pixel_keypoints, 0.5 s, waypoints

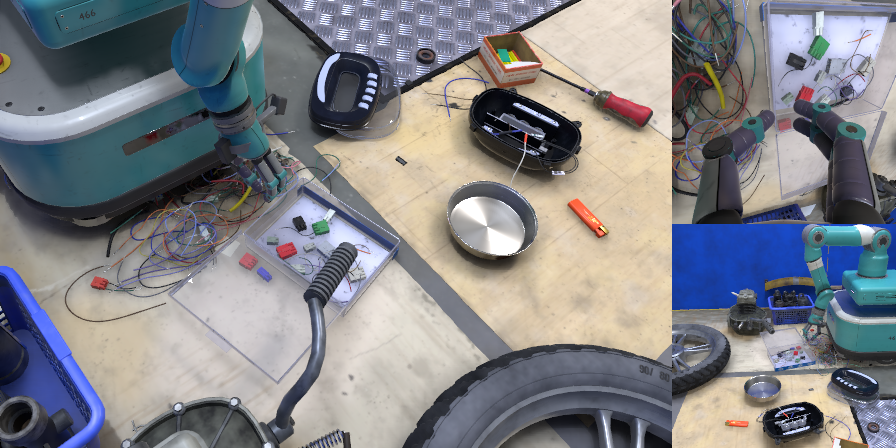R -110 -54 834, 20 68 71, 79 31 -53, 15, tips 0 -15 122, 10 15 123, -10 14 123. Camera 760, 6 -56 -83

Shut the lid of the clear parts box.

R408392548420469549439481550t500501500i500500500m500501500
